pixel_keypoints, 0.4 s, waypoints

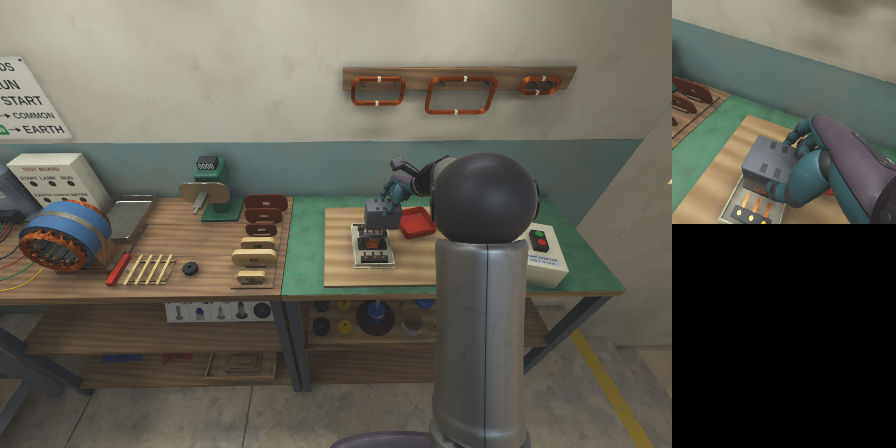R 134 -51 844, -44 66 61, -2 -69 73, 33, tips 15 14 124, 15 79 125, 6 45 63, -10 42 56, -22 41 51. Camera 729, 0 -72 -69

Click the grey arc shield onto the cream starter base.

R564431525540485530538471516t501522496i502477496m500499501r499500501l501499501
